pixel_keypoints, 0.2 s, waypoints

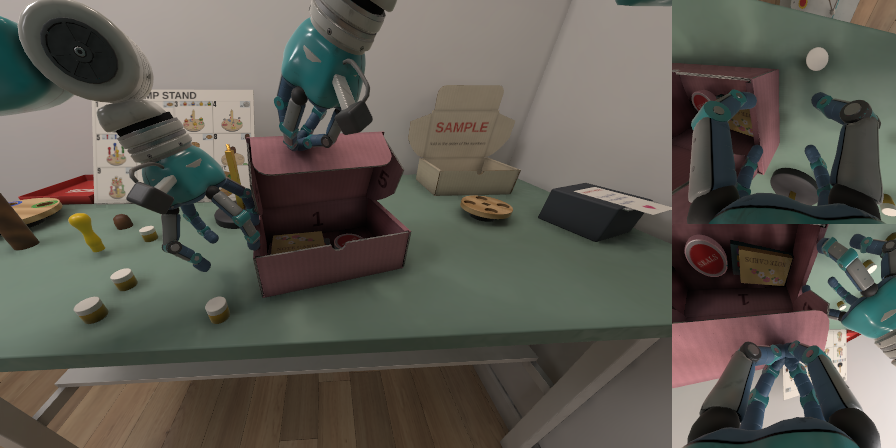R -51 -110 297, -43 47 77, -78 -62 -5, 0, tips 0 -5 120, 5 0 122, 0 6 121, -5 0 121. L -150 21 318, 29 78 55, -43 62 -65, 80, tips 0 47 123, 47 0 123, 0 -46 123, -46 0 123. Base. Head -3 30. Camera 1103, 0 -87 -50

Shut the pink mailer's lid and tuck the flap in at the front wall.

R502212458469378472455360471t500526477i463500458m500462460r536500461 L344418529364574511420500528t500500500i495500502m500492501r499500500 B500500500
